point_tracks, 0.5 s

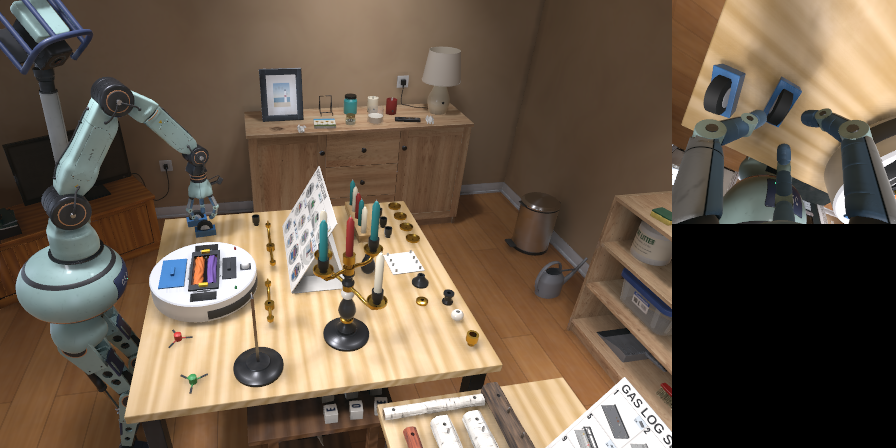R -510 -37 1888, -3 85 53, 28 51 -81, 46, tips 0 -31 147, 27 16 147, -27 15 147. Base. Camera 1080, 2 -85 -53
0: (198.7, 185.8, 1.824)
1: (201.9, 209.3, 1.914)
2: (203.0, 217.8, 1.861)
3: (0.000, -0.031, 0.147)
4: (0.027, 0.016, 0.147)
5: (-0.027, 0.015, 0.147)
base: (0.000, 0.000, 0.000)

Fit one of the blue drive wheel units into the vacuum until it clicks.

0: (198.9, 188.8, 1.832)
1: (202.1, 212.0, 1.922)
2: (203.3, 220.7, 1.868)
3: (0.000, -0.032, 0.146)
4: (0.027, 0.015, 0.146)
